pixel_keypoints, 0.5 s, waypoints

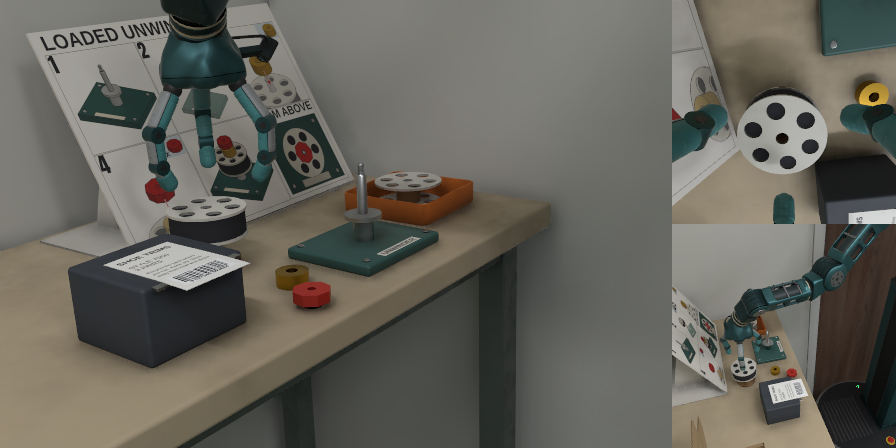R -138 -63 983, 6 95 30, 22 28 -93, 95, tips 0 -56 152, 48 28 152, -48 28 153. Base. Camera 346, -5 -95 -30

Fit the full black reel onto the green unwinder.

R355275497363419499371457493t500500500i500500500m500500500 B500500500
